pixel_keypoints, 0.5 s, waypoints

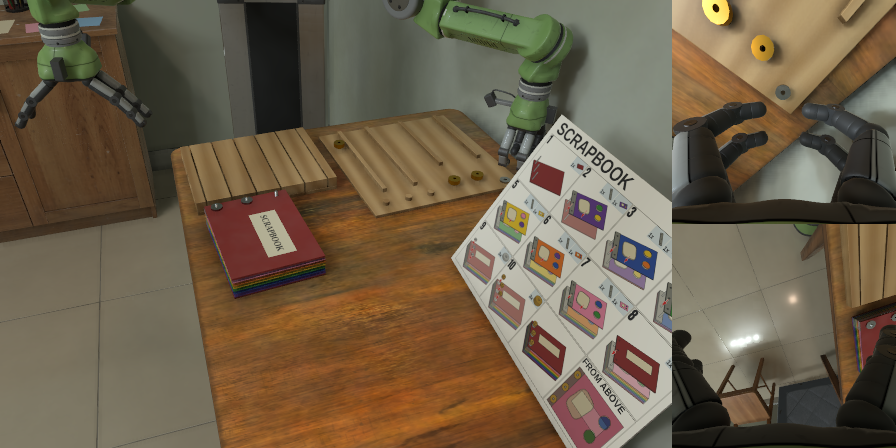R -439 -174 1009, 0 81 59, 100 -2 3, 126, tips 18 -100 127, 18 103 129, -18 101 129, -18 -103 128. L 375 -125 1179, 0 81 59, 54 -50 68, 34, tips 18 25 131, 18 -25 131, -18 -25 131, -18 26 131. Base. Camera 654, 0 -81 -59

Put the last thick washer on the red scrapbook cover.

R233252500t500499499i500500500m500501500r500500500 L685356522678427517671440524t500496500i500506499m500506499r500494499 B500500500
